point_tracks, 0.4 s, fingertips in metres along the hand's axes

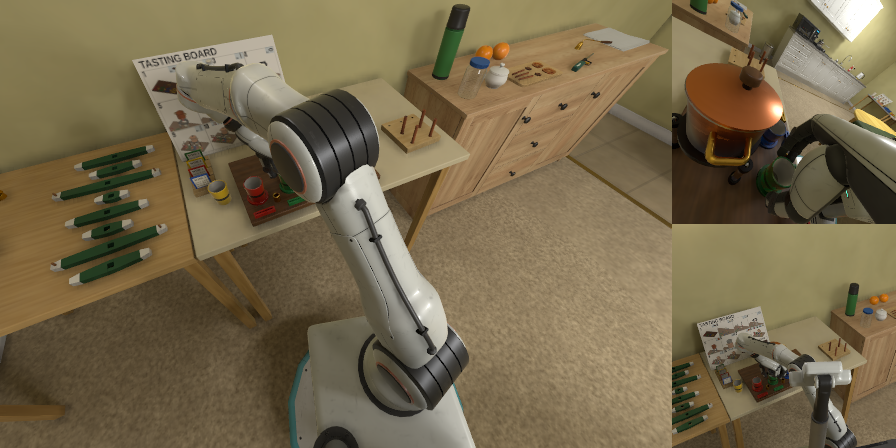R -142 -147 760, 1 57 82, 100 5 -5, 62, tips 21 24 177, 33 108 179, 9 108 178, -14 58 87, -31 56 79. Base. Camera 614, 0 -57 -82
0: (278.1, 137.4, 0.662)
1: (272.1, 171.5, 0.763)
2: (300.2, 172.6, 0.758)
3 thumb: (0.021, 0.024, 0.177)
4 index: (0.033, 0.108, 0.179)
5 middle: (0.009, 0.108, 0.178)
6 ring: (-0.014, 0.058, 0.087)
7 little: (-0.031, 0.056, 0.079)
base: (0.000, 0.000, 0.000)

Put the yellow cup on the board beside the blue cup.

0: (275.3, 130.1, 0.644)
1: (269.1, 166.1, 0.745)
2: (298.7, 167.1, 0.741)
3 thumb: (0.022, 0.023, 0.177)
4 index: (0.033, 0.110, 0.179)
5 middle: (0.009, 0.110, 0.178)
6 ring: (-0.014, 0.058, 0.093)
7 little: (-0.030, 0.056, 0.084)
